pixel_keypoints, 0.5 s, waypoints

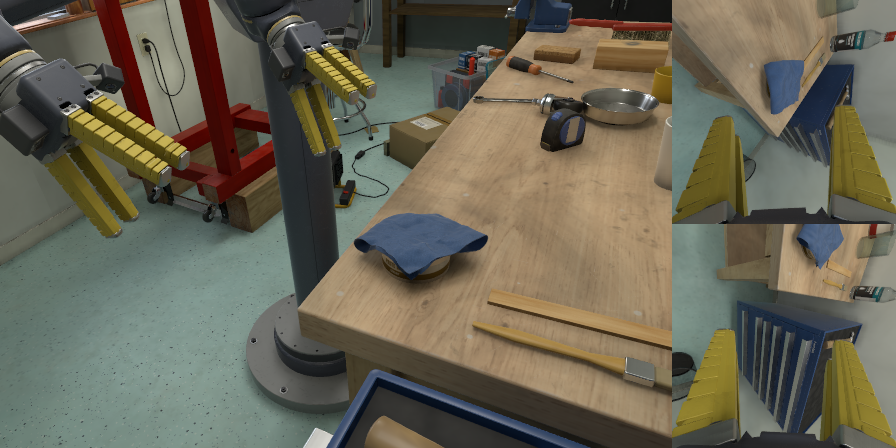R -197 -23 522, 67 70 24, 64 -39 -66, 108. L 14 -138 706, 50 85 -17, 33 -37 -87, 110. Camera 429, -7 -83 -55

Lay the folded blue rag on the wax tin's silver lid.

done
